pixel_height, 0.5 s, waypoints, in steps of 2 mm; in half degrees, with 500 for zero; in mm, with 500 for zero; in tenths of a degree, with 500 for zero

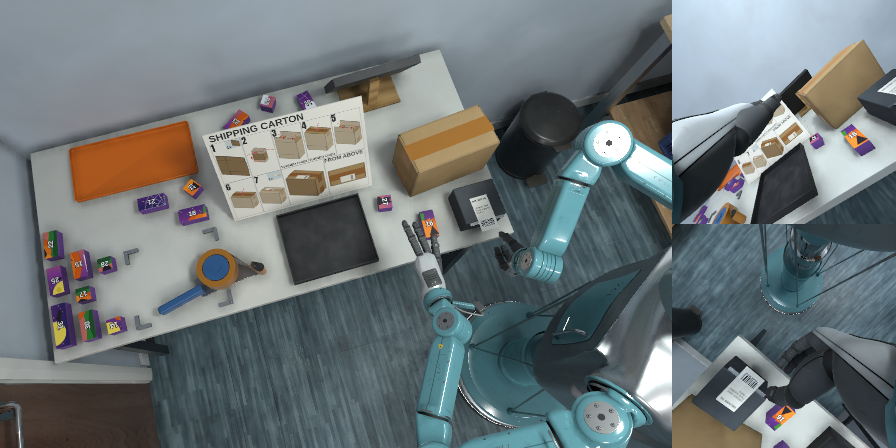R 419 1277 343, -23 56 79, 16 83 -54, 33, tips 15 23 124, 21 71 126, 4 71 125. L 193 1230 282, -13 91 38, 30 40 -87, 30, tips 55 -104 74, 26 -143 97, 4 -154 102. Base. Camera 2226, -1 96 30, 100 1 0

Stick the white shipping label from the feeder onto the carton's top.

R499242447500500500501t500500500i500500501m500499500 L418261498500500500501t500499501i500500500m500500500 B500500500
